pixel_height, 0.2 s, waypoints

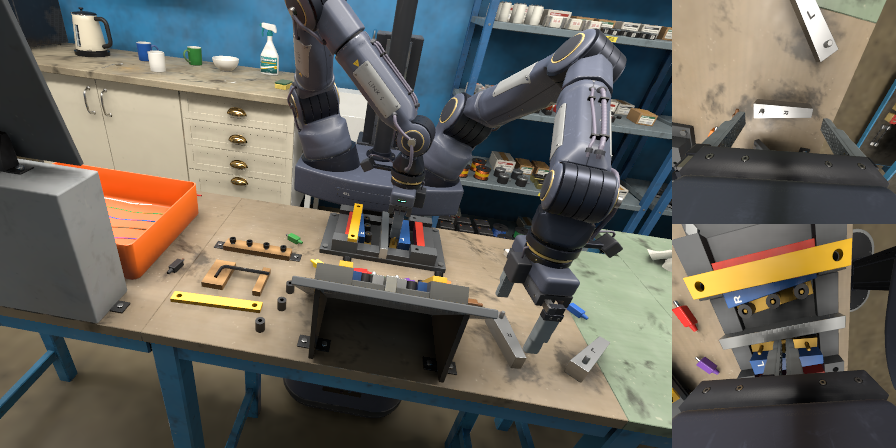R 180 452 721, 0 100 0, 24 0 97, 5. L 334 417 443, 0 100 0, -2 0 -100, 110. Base. Camera 487, 5 52 85, 100 -10 0

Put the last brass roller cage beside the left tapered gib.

R397231035500500500495 L516315070 B500500500
